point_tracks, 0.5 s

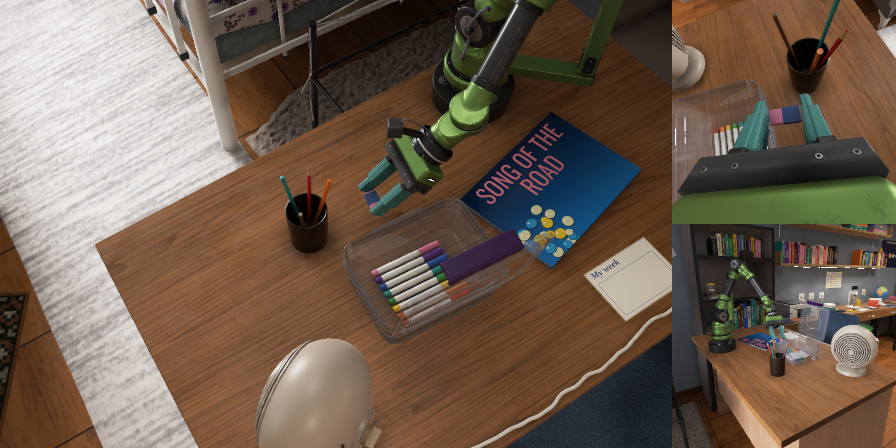R 65 -46 1230, -66 59 46, -36 -79 49, 42. Camera 1172, -2 -52 -85
0: (423.4, 151.9, 1.175)
1: (380.1, 210.5, 1.215)
2: (366.1, 182.6, 1.246)

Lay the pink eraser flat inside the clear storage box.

0: (443.5, 205.9, 1.125)
1: (401.0, 267.3, 1.163)
2: (384.2, 240.7, 1.190)
